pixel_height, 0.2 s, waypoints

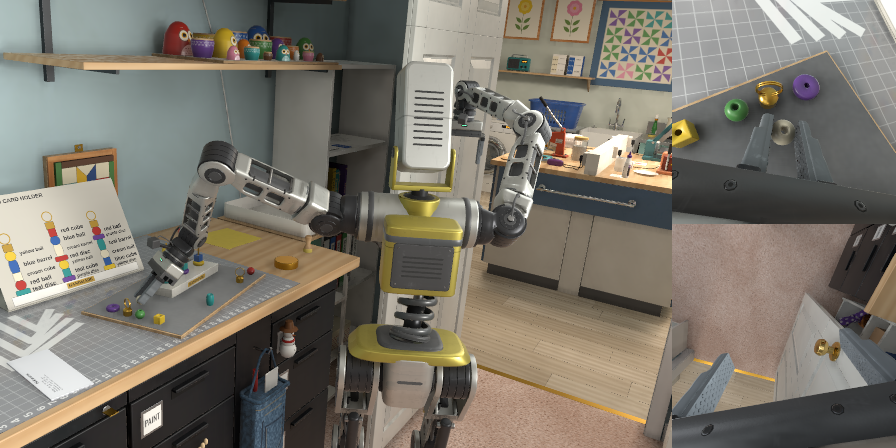R 407 325 1891, 0 100 0, -100 0 1, 110. L -463 675 1477, -57 74 -36, -53 0 85, 23. Base. Camera 719, 2 29 96, 100 -7 0

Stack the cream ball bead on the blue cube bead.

R458158394500500500500 L155281076500515500477 B500500500
